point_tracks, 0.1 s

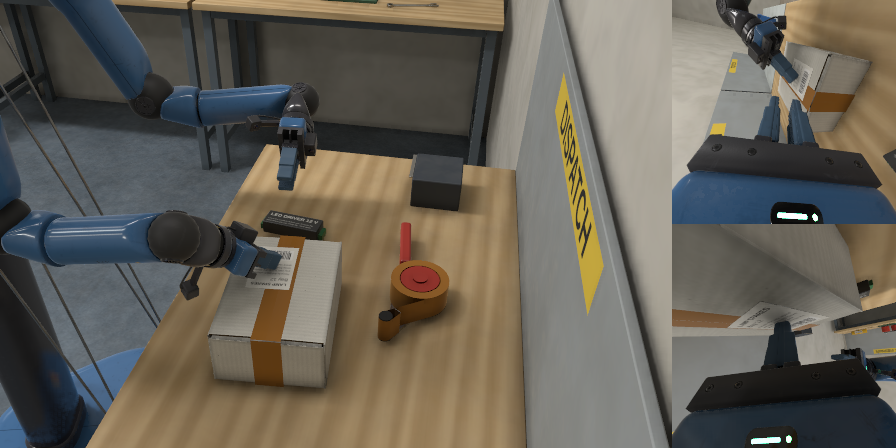R -113 63 1115, 56 20 81, -70 -42 58, 0. L -95 -84 1205, -10 78 -61, 2 62 79, 16. Base. Camera 837, 0 -81 -59
0: (222.5, 247.6, 1.019)
1: (274.2, 261.5, 1.110)
2: (266.9, 256.3, 1.121)
10: (293.9, 134.1, 1.278)
11: (285.7, 184.9, 1.219)
12: (284.0, 172.0, 1.191)
base: (0.000, 0.000, 0.000)

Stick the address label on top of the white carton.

0: (223.7, 238.8, 1.018)
1: (275.0, 253.9, 1.109)
2: (267.6, 248.6, 1.121)
10: (294.4, 134.4, 1.279)
11: (286.2, 185.1, 1.220)
12: (284.6, 172.2, 1.191)
